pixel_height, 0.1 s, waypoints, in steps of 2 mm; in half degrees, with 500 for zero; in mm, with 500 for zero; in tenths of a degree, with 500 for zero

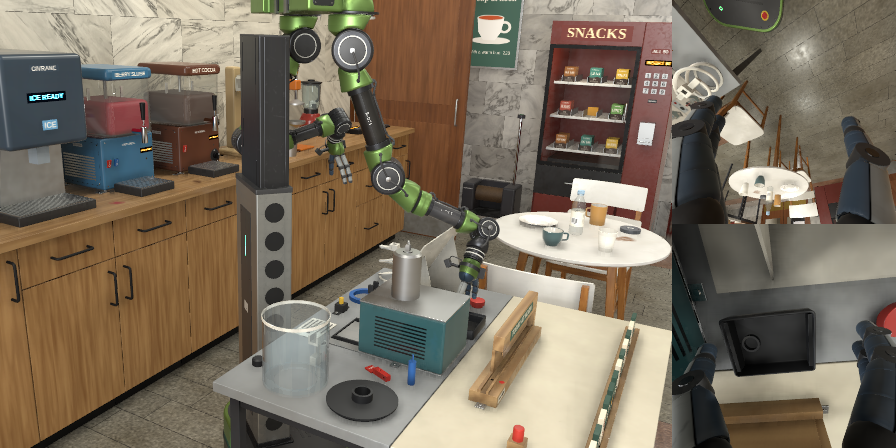R 411 792 1822, -10 99 7, 49 -1 87, 126, tips 0 -84 141, 12 82 142, -12 82 142. L 27 531 2421, 16 98 7, -42 0 91, 126, tips 0 75 145, 12 -74 147, -12 -74 147. Base. Camera 1623, 1 29 96, 100 -3 0

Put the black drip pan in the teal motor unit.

R461305416498500500500t500500500i500500500m500500500 L338175546499499499500 B501500500
